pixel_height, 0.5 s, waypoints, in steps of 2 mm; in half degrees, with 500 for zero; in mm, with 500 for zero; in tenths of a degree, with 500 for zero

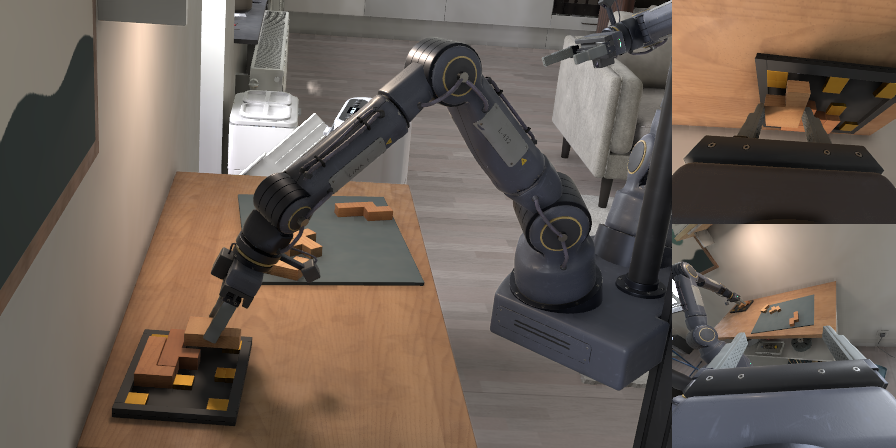R 520 465 2116, -87 27 -40, -33 28 90, 110. L -131 731 1339, -42 91 1, -2 0 -100, 53. Base. Camera 1597, 3 38 92, 100 -7 0

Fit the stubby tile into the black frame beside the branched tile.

R563058566500500500500 L214328429500500500488 B500500500
